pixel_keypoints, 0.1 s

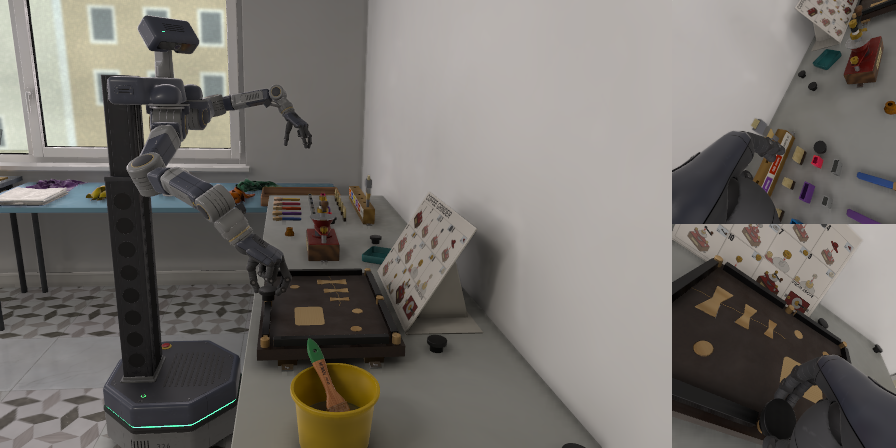R -160 152 1205, -1 96 27, 100 4 -9, 36, tips 15 20 124, 23 71 125, 7 72 125, -10 43 56, -22 42 51. L -170 -341 2176, -2 97 26, -82 -16 55, 96, tips 15 12 123, 24 -106 124, 6 -107 125, -10 -41 66, -22 -39 60. Base. Camera 555, 2 -96 -26

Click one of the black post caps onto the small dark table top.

R431525501423596500441598501t503529492i498486496m499486495r500499500l500500500 L460338500t500500500i500500500r500500500l501500499 B500500500
